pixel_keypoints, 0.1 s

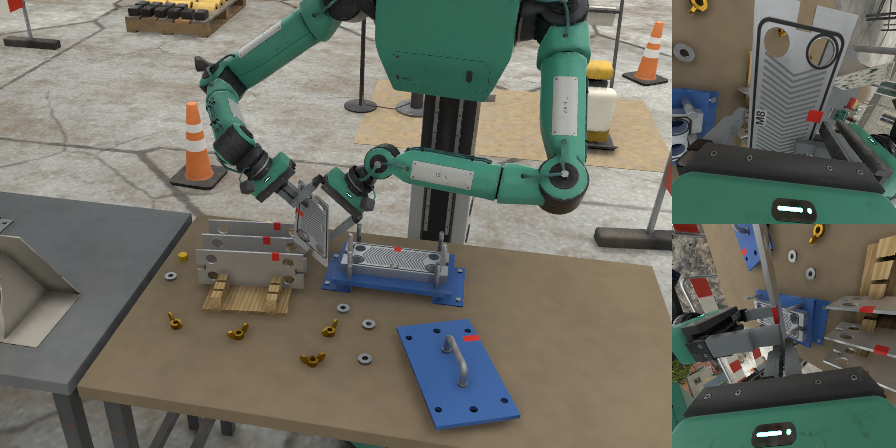R -78 -47 1561, 69 61 38, -72 59 37, 5. L -47 -13 1542, -71 59 37, -70 -61 -38, 110. Base. Camera 1879, 1 -85 -53

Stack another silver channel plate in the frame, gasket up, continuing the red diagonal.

R428419500468465501463472499 L517442500461468503496511498 B500500500
